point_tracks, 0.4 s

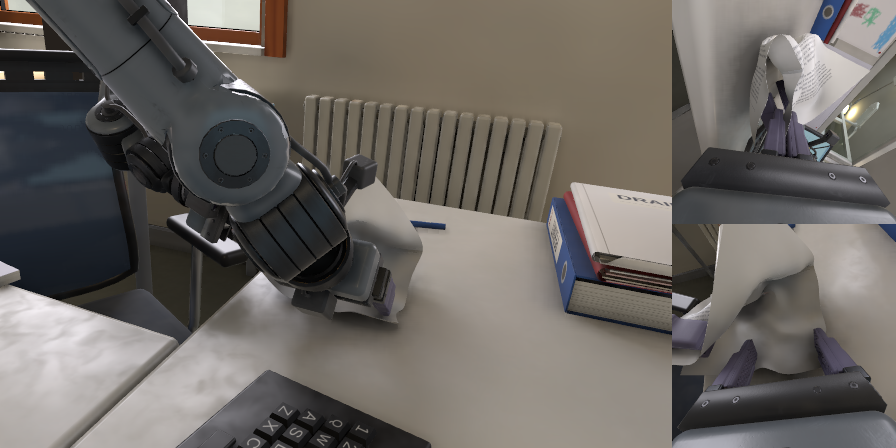R 12 75 561, 22 37 90, 93 19 -31, 80. L -58 15 579, 80 48 -36, 40 -88 -26, 6. Base. Camera 291, 7 -93 -36
0: (318.3, 257.0, 0.453)
1: (304.6, 280.2, 0.576)
2: (389.5, 301.0, 0.545)
10: (209.7, 188.9, 0.623)
11: (288.6, 226.5, 0.576)
12: (279.9, 246.4, 0.583)
base: (0.000, 0.000, 0.000)

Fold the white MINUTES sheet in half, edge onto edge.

0: (316.3, 259.2, 0.453)
1: (303.0, 282.9, 0.577)
2: (387.7, 303.5, 0.546)
10: (203.6, 198.8, 0.612)
11: (282.6, 245.9, 0.573)
12: (276.5, 259.8, 0.582)
base: (0.000, 0.000, -0.001)
